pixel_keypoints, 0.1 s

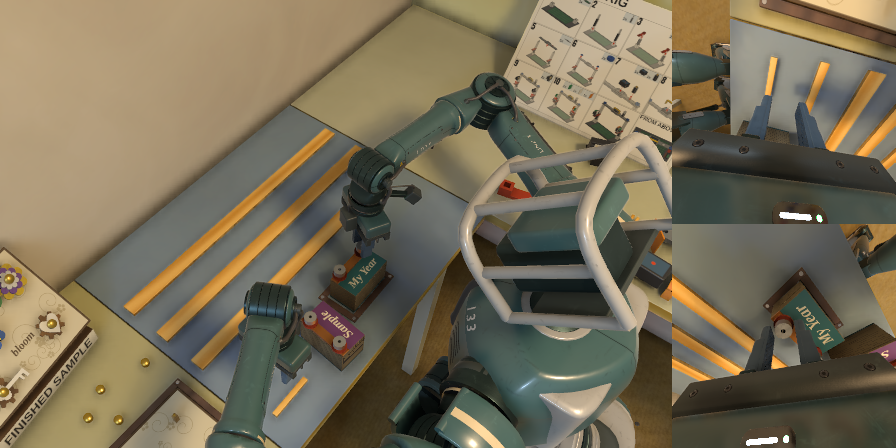R 50 38 1192, -3 61 79, 40 74 -55, 28. L -98 242 1038, -3 61 79, -79 -49 35, 32. Base. Camera 1055, 3 -61 -79

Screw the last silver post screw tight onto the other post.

R529469500520514500530542500 L437664500429701500453727500 B500500500
